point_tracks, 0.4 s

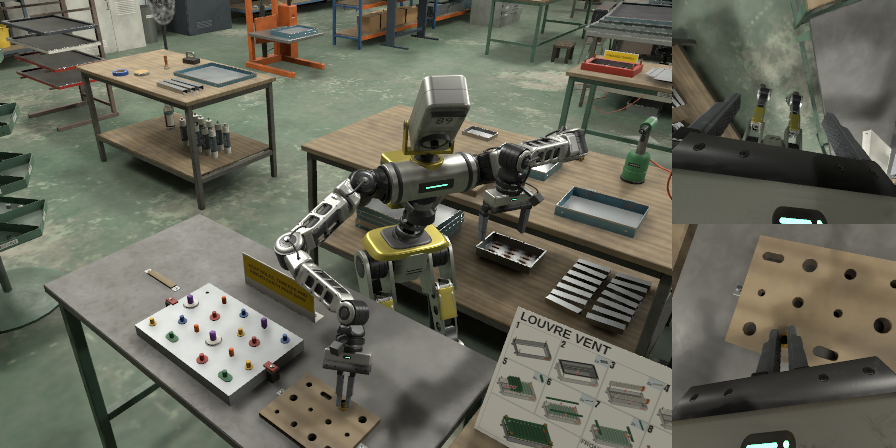R 18 419 1311, -11 99 -8, -98 -10 17, 11. L 432 20 1448, 0 87 50, -94 17 -29, 110. Base. Camera 1051, 0 -87 -50
0: (348.1, 349.2, 1.320)
1: (348.9, 401.5, 1.309)
2: (336.1, 399.5, 1.314)
10: (507.9, 189.5, 1.389)
11: (479.1, 235.1, 1.429)
12: (521.8, 226.6, 1.467)
base: (0.000, 0.000, 0.000)

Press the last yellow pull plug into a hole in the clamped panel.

0: (348.2, 344.0, 1.312)
1: (346.9, 396.2, 1.301)
2: (338.4, 394.9, 1.305)
10: (508.0, 189.4, 1.389)
11: (479.2, 235.1, 1.429)
12: (521.9, 226.6, 1.467)
